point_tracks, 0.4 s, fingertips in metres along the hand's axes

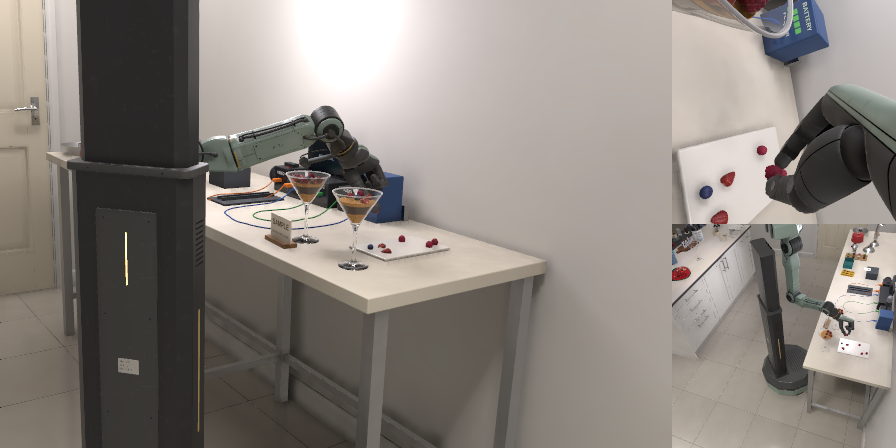R 98 -49 1803, 44 89 8, 29 -22 93, 2, tips 19 40 149, 21 71 151, 8 52 88, -13 48 78. Base. Camera 478, 5 -97 -23
0: (352.8, 161.3, 1.794)
1: (372.4, 204.6, 1.792)
2: (374.5, 202.9, 1.813)
3 thumb: (0.019, 0.040, 0.149)
4 index: (0.021, 0.071, 0.151)
5 middle: (0.008, 0.052, 0.088)
6 ring: (-0.013, 0.048, 0.078)
base: (0.000, 0.000, 0.000)

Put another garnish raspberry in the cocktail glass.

0: (358.0, 137.0, 1.726)
1: (378.0, 182.0, 1.724)
2: (380.2, 180.7, 1.743)
3 thumb: (0.019, 0.041, 0.148)
4 index: (0.021, 0.070, 0.150)
5 middle: (0.008, 0.052, 0.087)
